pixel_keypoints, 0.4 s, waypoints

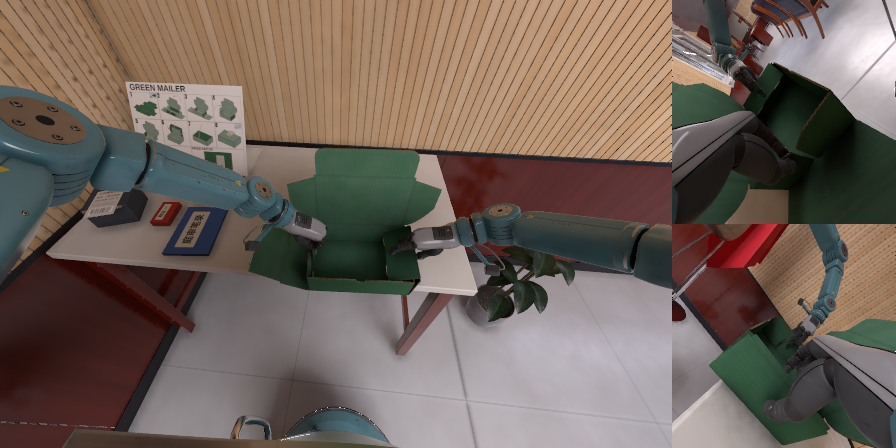R 176 79 625, -38 46 80, -92 -24 -30, 30, tips 15 17 125, 15 81 125, 6 44 68. L -60 58 650, 1 48 88, -100 -3 3, 0, tips 15 -41 123, 17 -51 125, 6 -45 63. Base. Head 3 49. Camera 1358, 0 -66 -75

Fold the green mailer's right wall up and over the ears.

R596519513573551510559547517t500500500i501495500m500500504 L472499503473531502481531502t508463478i509536476m500500500 B500500500 E500500
